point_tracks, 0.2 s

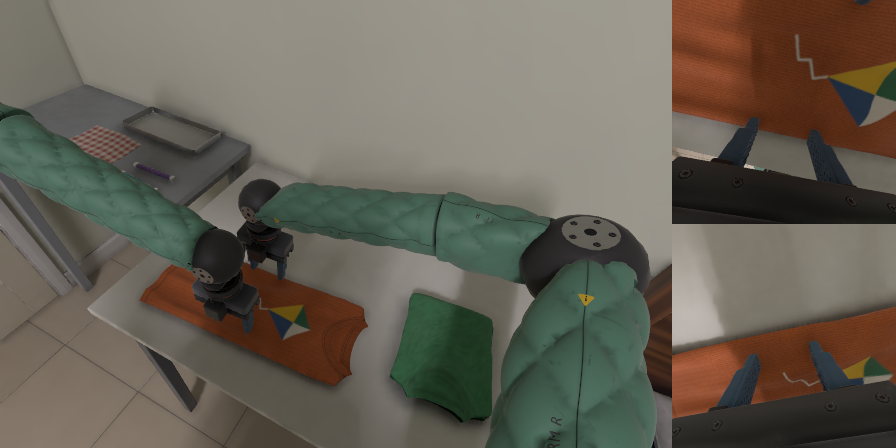R -159 104 802, -9 70 71, 93 32 -20, 60. L -211 196 705, -9 69 72, 93 32 -20, 60. Base. Camera 711, 9 -69 -71
0: (263.9, 232.7, 0.717)
1: (251.7, 261.7, 0.810)
2: (282.2, 273.6, 0.794)
10: (223.5, 285.9, 0.619)
11: (249.2, 326.2, 0.697)
12: (215.4, 311.6, 0.713)
base: (0.000, 0.000, 0.000)

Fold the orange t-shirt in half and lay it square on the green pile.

0: (264.0, 234.8, 0.720)
1: (251.8, 263.5, 0.813)
2: (282.2, 275.4, 0.797)
10: (223.7, 287.5, 0.623)
11: (249.3, 327.4, 0.701)
12: (215.6, 312.9, 0.717)
